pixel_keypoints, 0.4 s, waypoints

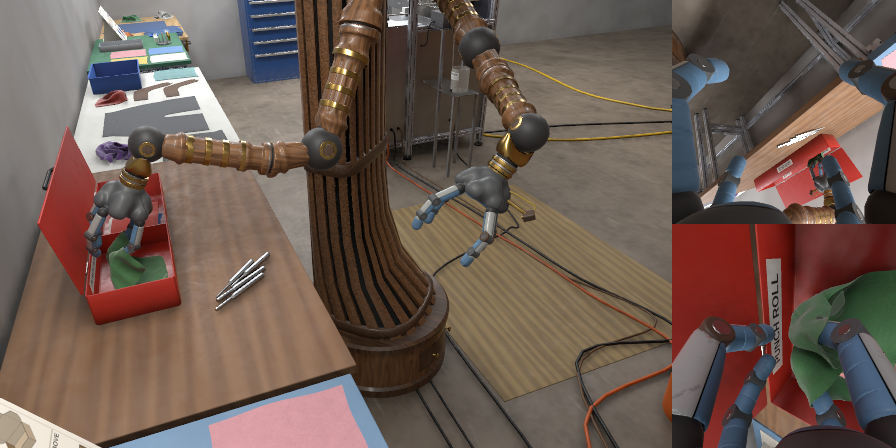R -552 58 1200, -46 84 29, 82 52 -22, 38, tips 0 -29 179, 28 0 179, 0 29 179, -28 0 179. L 253 30 1131, -54 79 29, 29 50 -82, 160, tips 0 89 179, 90 0 179, 0 -90 179, -90 0 179. Base. Camera 1599, -3 -86 -51

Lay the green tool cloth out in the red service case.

R288469498262522499281543498t500499500i501500500m500501500r498500500 L642455500628549503593489498t500500500i501500499m500501500r500500499 B500500499
